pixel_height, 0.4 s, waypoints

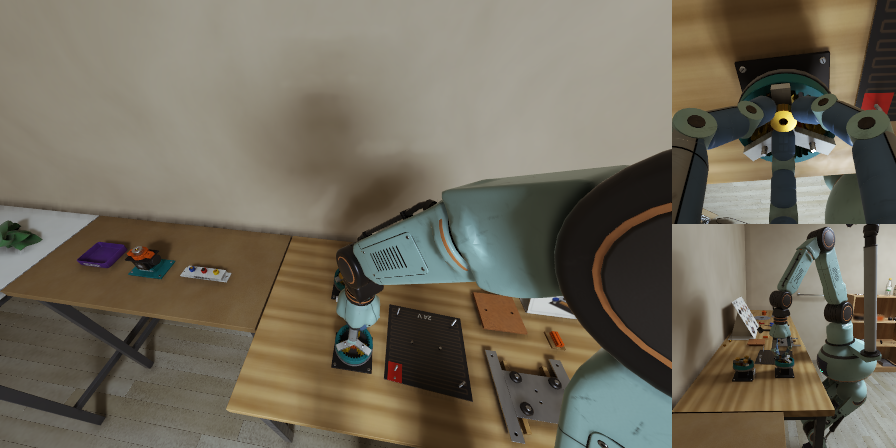R 48 577 260, 0 100 0, 71 0 -71, 14, tips 0 -15 147, 12 8 147, -14 8 146. Base. Camera 669, 0 68 74, 100 0 0

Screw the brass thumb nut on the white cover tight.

R355326094500500500502t500498500i502502500m498501500 B500500500
